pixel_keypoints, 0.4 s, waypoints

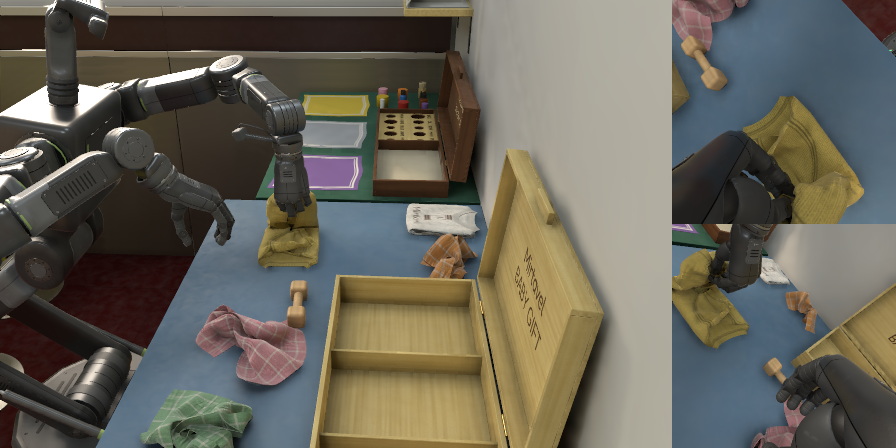R -248 23 1220, 1 88 47, 95 -16 27, 42, tips 15 18 124, 21 75 125, 4 75 125, -12 76 121, -28 78 109. L -108 -42 1503, 6 45 89, -1 -89 45, 0, tips 10 -41 124, 19 -52 125, 5 -55 127, -13 -47 122, -27 -49 110. Base. Camera 1561, -1 -88 -47

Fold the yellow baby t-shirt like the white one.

R360429500t500500500i500500499m500500500r500500500l500500500 L444458489451485493452496494t509467483i501516493m500513494r500500500l500500500 B500500500
